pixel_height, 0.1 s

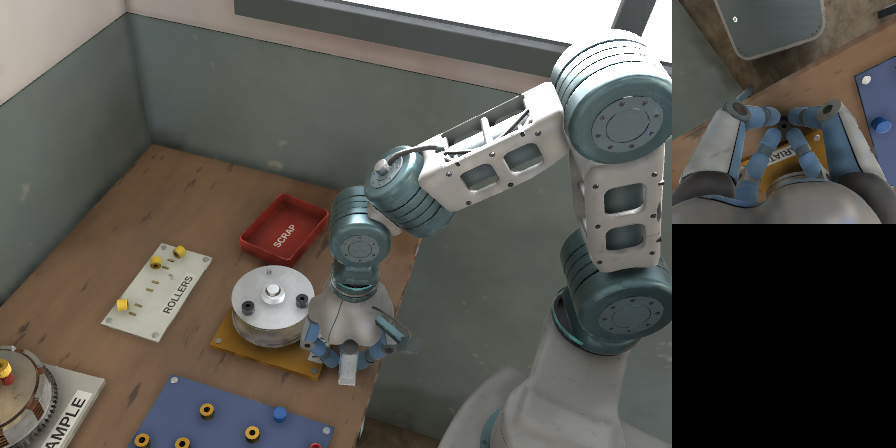R 53 747 507, 0 100 0, -100 0 3, 19, tips 0 -20 156, 20 0 156, 0 18 156, -19 0 156. Camera 764, 4 69 72, 100 -5 0

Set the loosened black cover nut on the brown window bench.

R345353029500501500503t500500500i500500500m500502501r499500500
